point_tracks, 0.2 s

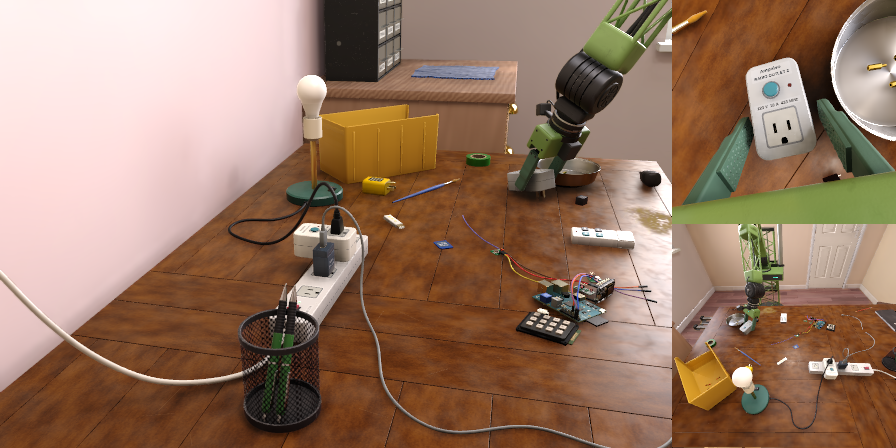R 416 -89 1367, -20 71 67, 86 -20 47, 74. Base. Camera 453, -2 -93 -37
0: (559.0, 134.7, 1.286)
1: (517.8, 184.5, 1.345)
2: (549.8, 176.8, 1.389)
base: (0.000, 0.000, 0.000)

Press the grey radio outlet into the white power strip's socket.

0: (558.8, 134.8, 1.286)
1: (524.6, 182.9, 1.354)
2: (543.1, 178.5, 1.380)
